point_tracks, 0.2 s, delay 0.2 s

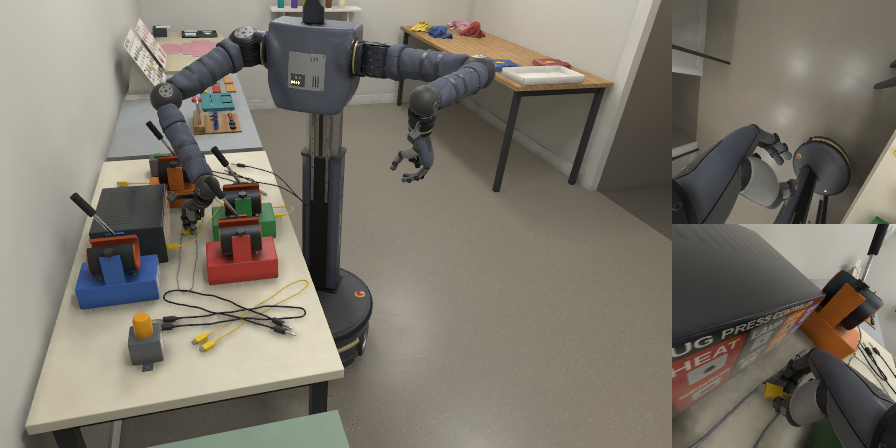R -479 18 1664, -12 88 46, -57 -44 70, 10, tips 15 35 124, 24 61 125, 6 60 124, -10 40 62, -21 40 56. L 174 -140 1356, -57 41 71, -76 -59 -28, 27, tips 15 -26 124, 24 -68 126, 6 -68 125, -10 -40 66, -22 -39 60. Base. Camera 1711, 4 -85 -52
0: (189.1, 195.5, 1.609)
1: (191.3, 230.5, 1.653)
2: (188.0, 226.4, 1.674)
3: (0.015, 0.035, 0.124)
4: (0.024, 0.061, 0.125)
5: (0.006, 0.060, 0.124)
6: (-0.010, 0.040, 0.062)
7: (-0.021, 0.040, 0.056)
10: (431.4, 147.6, 1.271)
11: (393.3, 165.3, 1.349)
12: (406.1, 176.1, 1.362)
13: (0.015, -0.026, 0.124)
14: (0.024, -0.068, 0.126)
15: (0.006, -0.068, 0.125)
16: (-0.010, -0.040, 0.066)
17: (-0.022, -0.039, 0.060)
base: (0.000, 0.000, 0.000)

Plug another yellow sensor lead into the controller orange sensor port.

0: (187.9, 189.7, 1.595)
1: (189.8, 224.5, 1.643)
2: (187.5, 221.8, 1.657)
3: (0.019, 0.065, 0.110)
4: (0.021, 0.045, 0.120)
5: (0.005, 0.048, 0.118)
6: (-0.010, 0.041, 0.058)
7: (-0.021, 0.040, 0.053)
10: (431.1, 147.6, 1.270)
11: (393.0, 165.4, 1.349)
12: (405.9, 176.2, 1.362)
14: (0.023, -0.068, 0.126)
15: (0.006, -0.069, 0.126)
17: (-0.021, -0.039, 0.060)
